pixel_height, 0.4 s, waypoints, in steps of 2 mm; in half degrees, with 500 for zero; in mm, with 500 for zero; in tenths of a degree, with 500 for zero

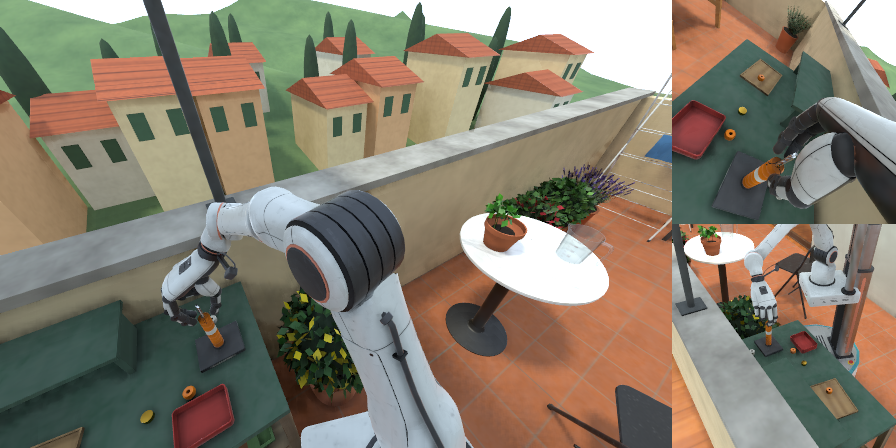R -363 615 381, 1 100 -1, -92 0 -40, 32, tips 21 39 176, 34 93 178, 9 93 178, -14 57 94, -30 55 84. Base. Camera 1565, 0 62 78, 100 0 0

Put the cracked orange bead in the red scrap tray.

R203314469501500501475t500507500i499492499m500494500r500500499l501500500 B500500500
